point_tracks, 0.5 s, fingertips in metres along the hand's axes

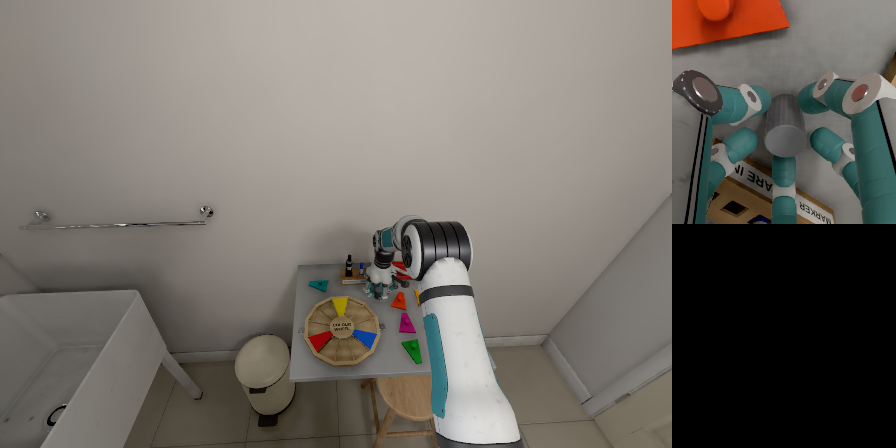R 161 253 1039, 0 79 61, -99 -9 11, 40, tips 0 -28 146, 27 -9 146, 16 22 146, -17 23 146, -26 -9 146. Base. Camera 1651, 0 -79 -61
0: (380.7, 268.0, 0.965)
1: (385.5, 290.8, 1.036)
2: (369.5, 289.0, 1.042)
3 thumb: (0.000, -0.028, 0.146)
4 index: (0.027, -0.009, 0.146)
5 middle: (0.016, 0.022, 0.146)
6 ring: (-0.017, 0.023, 0.146)
7 little: (-0.026, -0.009, 0.146)
base: (0.000, 0.000, 0.000)

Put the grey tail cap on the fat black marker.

0: (380.5, 267.9, 0.965)
1: (384.8, 290.6, 1.036)
2: (369.8, 288.9, 1.042)
3 thumb: (0.000, -0.025, 0.146)
4 index: (0.025, -0.008, 0.147)
5 middle: (0.015, 0.020, 0.147)
6 ring: (-0.016, 0.021, 0.147)
7 little: (-0.025, -0.008, 0.146)
